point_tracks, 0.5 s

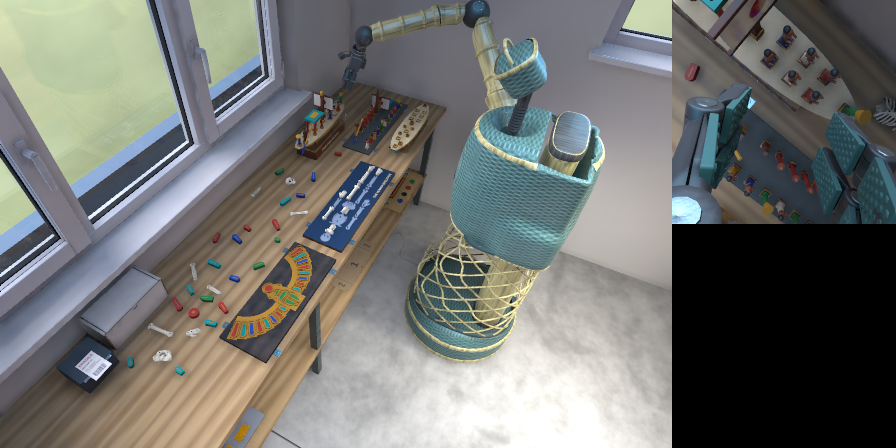R 55 -667 2075, -29 64 71, 7 -73 68, 60. Base. Camera 1348, 1 -68 -73
0: (354.7, 58.4, 1.990)
1: (346.1, 85.8, 2.048)
2: (347.0, 77.2, 2.103)
base: (0.000, 0.000, 0.000)

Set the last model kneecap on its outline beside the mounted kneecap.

0: (354.5, 58.1, 2.107)
1: (349.8, 85.2, 2.158)
2: (344.5, 77.3, 2.210)
